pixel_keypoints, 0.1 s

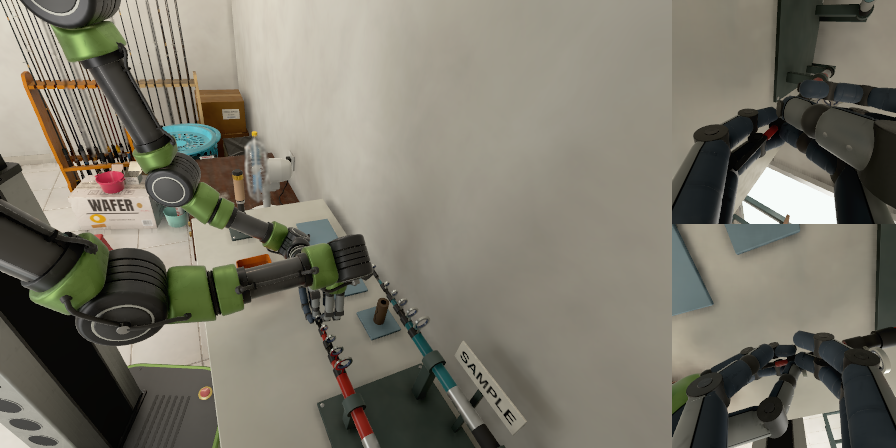R -18 197 786, -12 80 59, 21 60 -77, 19, tips 0 -19 146, 12 17 146, -12 18 146. L -48 218 787, 25 87 -42, 23 -48 -85, 0, tips 0 4 139, 12 -14 147, -12 -5 144. Base. Camera 747, 9 -79 -61

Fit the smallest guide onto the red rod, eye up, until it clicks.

R501566502493609505497632498t500500500i500500500m500501500 L468567500480637501478639501t500502503i500509497m500499500 B500500500
